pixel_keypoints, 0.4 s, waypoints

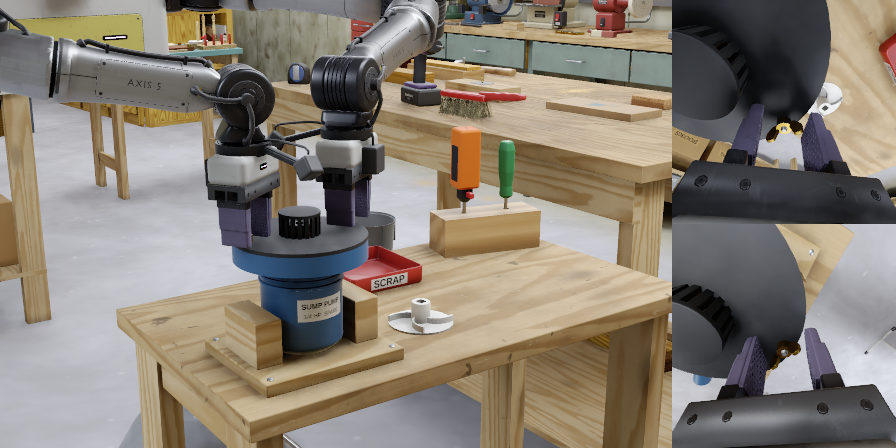R -114 9 1213, 1 96 27, -39 25 -88, 42. L 17 -16 1292, 2 96 27, 40 -25 88, 42. Base. Camera 526, -2 -96 -27

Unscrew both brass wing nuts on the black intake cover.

R407370500417506483403511517 L511350501518478484505482517 B500500500
